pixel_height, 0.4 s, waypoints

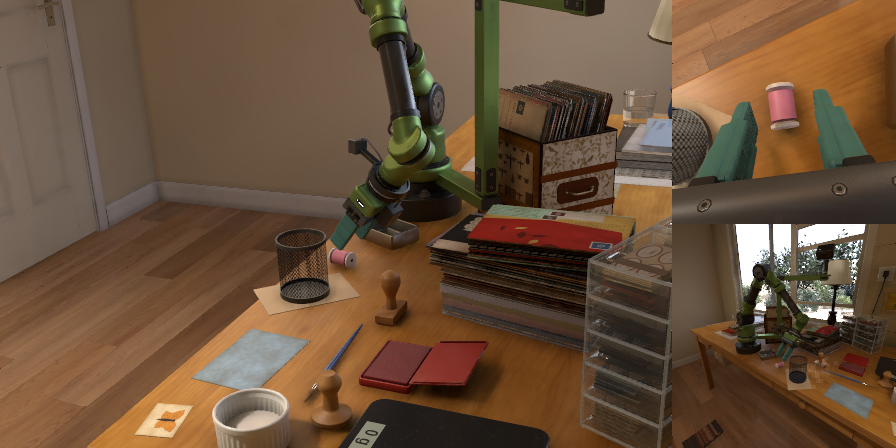R -8 541 1359, -47 79 40, 64 0 77, 47. Camera 600, -2 36 93, 100 6 0

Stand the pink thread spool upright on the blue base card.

R347255021503500503500
